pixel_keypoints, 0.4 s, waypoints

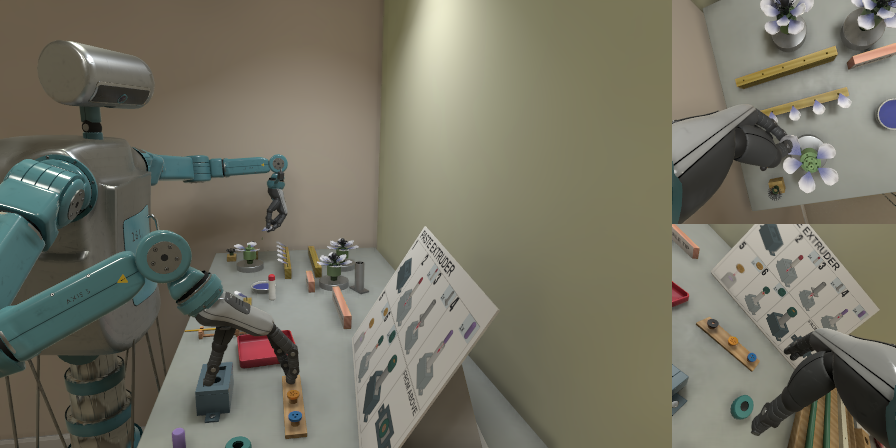R -128 224 641, -1 97 22, 99 -3 17, 96, tips 15 -12 123, 21 106 124, 4 106 125. L -250 3 1517, -57 77 -30, -56 -63 -54, 0, tips 22 -58 117, 20 -68 126, 5 -35 77. Base. Camera 1356, 1 -97 -22

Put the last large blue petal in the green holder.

L446471475421505494425511491t500498499i500504499m500501500
